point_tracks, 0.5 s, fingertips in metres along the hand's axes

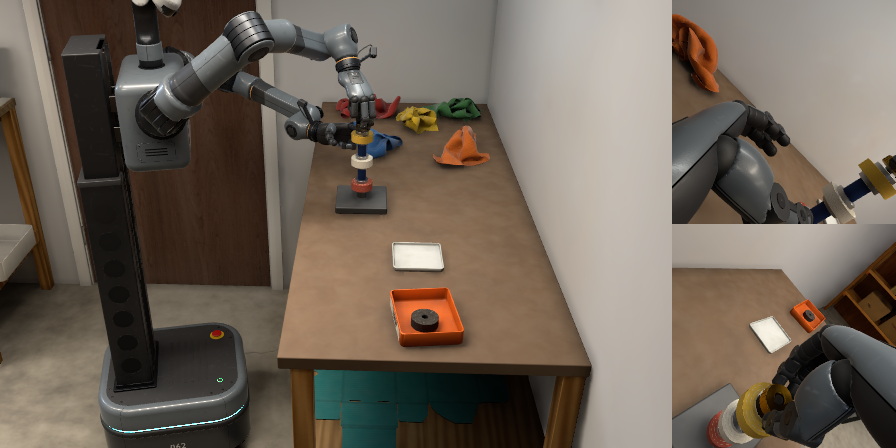R 70 -265 1917, 1 87 49, 35 46 -81, 24, tips 17 22 124, 25 63 125, 6 61 125, -14 43 56. L 35 -239 2106, 25 47 -85, -97 12 -22, 68, tips 16 -4 123, 27 -89 125, 6 -89 124, -13 -41 66. Camera 934, 0 -88 -48
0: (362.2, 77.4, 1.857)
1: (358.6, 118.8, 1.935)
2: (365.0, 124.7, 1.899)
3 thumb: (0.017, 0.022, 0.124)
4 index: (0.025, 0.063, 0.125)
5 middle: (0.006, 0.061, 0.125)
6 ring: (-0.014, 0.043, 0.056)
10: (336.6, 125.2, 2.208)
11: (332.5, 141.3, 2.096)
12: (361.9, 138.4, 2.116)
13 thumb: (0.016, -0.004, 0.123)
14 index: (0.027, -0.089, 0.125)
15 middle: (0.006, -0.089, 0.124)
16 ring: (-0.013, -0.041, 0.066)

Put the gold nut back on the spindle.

0: (361.4, 78.1, 1.860)
1: (360.6, 120.5, 1.931)
2: (360.8, 124.6, 1.905)
3 thumb: (0.019, 0.043, 0.119)
4 index: (0.024, 0.053, 0.122)
5 middle: (0.006, 0.050, 0.120)
6 ring: (-0.013, 0.043, 0.056)
10: (336.7, 125.1, 2.208)
11: (332.6, 141.2, 2.096)
12: (361.9, 138.3, 2.116)
13 thumb: (0.017, -0.005, 0.123)
14 index: (0.028, -0.089, 0.124)
16 ring: (-0.013, -0.041, 0.067)
